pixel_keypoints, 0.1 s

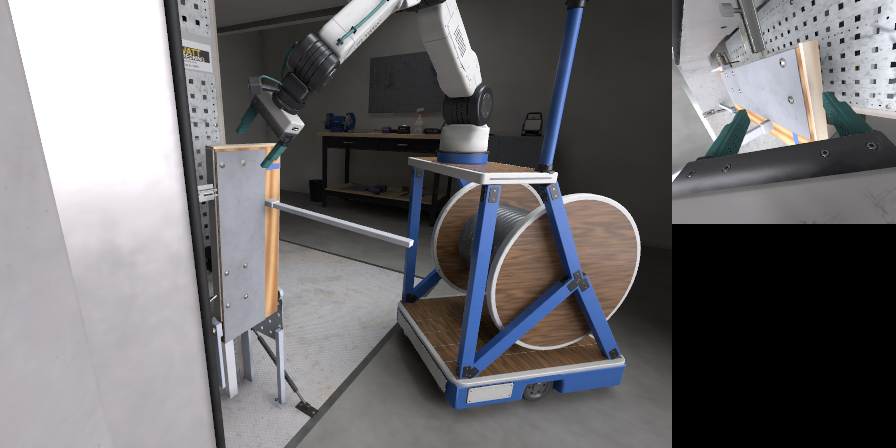R -186 -178 738, -64 60 48, -59 -78 20, 94. Camera 941, 1 -96 -28

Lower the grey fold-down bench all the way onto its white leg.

R454316547441401557416349555
